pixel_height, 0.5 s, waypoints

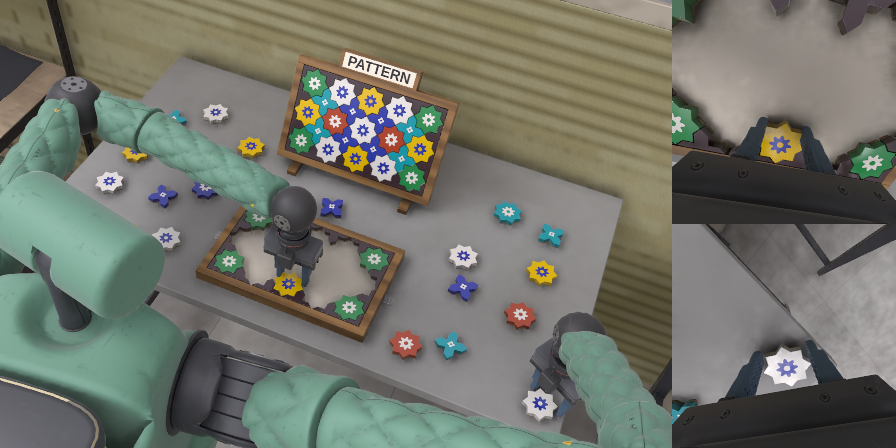R 467 1364 747, 0 100 0, 58 0 -82, 59. L -30 1354 1011, 0 100 0, 92 0 -39, 46. Base. Camera 1384, 3 76 65, 100 -4 0

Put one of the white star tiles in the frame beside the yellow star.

R548395020500500500478 L291274030500500500515 B500500500
